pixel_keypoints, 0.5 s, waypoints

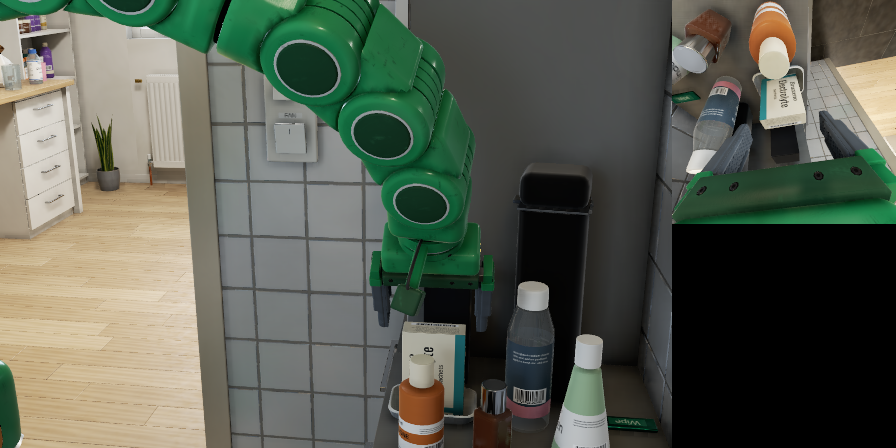R 105 97 884, 10 68 72, -99 -3 16, 94. Camera 487, -2 -96 -29

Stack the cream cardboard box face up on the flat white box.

R592591539645694535544686535
